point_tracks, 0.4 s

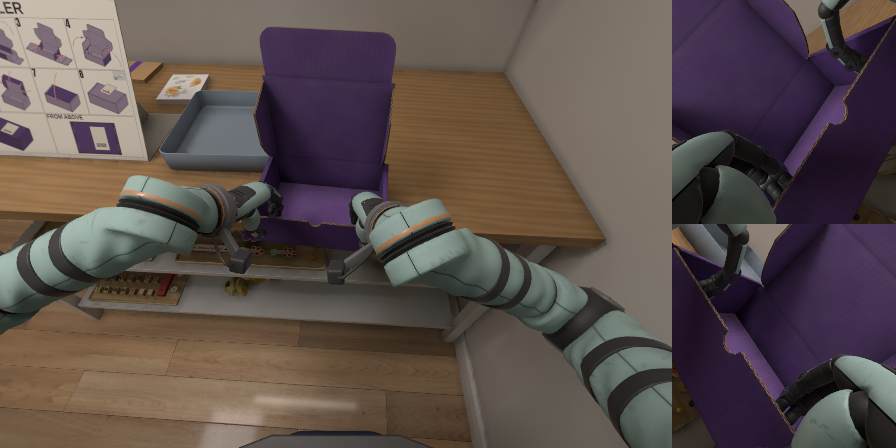R 39 11 475, -4 43 90, -18 -89 42, 30, tips 13 18 104, 17 61 106, 3 61 105. L -112 -4 486, 8 45 89, -42 83 -38, 30, tips 13 -18 104, 17 -61 105, 4 -61 105. Base. Head 0 40. Camera 1284, 0 -61 -79
0: (370.4, 190.3, 0.367)
1: (362.7, 243.9, 0.464)
2: (355.9, 216.2, 0.485)
3: (0.013, 0.018, 0.104)
4: (0.017, 0.061, 0.106)
5: (0.003, 0.061, 0.105)
10: (241.2, 178.7, 0.379)
11: (260.0, 233.2, 0.477)
12: (275.2, 208.2, 0.496)
13: (0.013, -0.018, 0.104)
14: (0.017, -0.061, 0.105)
15: (0.004, -0.061, 0.105)
base: (0.000, 0.000, 0.000)
head: (0.002, 0.699)

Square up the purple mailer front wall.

0: (370.3, 190.4, 0.367)
1: (361.8, 240.6, 0.467)
2: (356.6, 219.2, 0.483)
3: (0.012, 0.023, 0.104)
4: (0.017, 0.052, 0.106)
5: (0.003, 0.054, 0.105)
10: (241.0, 178.5, 0.379)
11: (261.7, 230.1, 0.479)
12: (273.3, 211.0, 0.494)
13: (0.013, -0.024, 0.104)
14: (0.017, -0.055, 0.105)
15: (0.004, -0.054, 0.105)
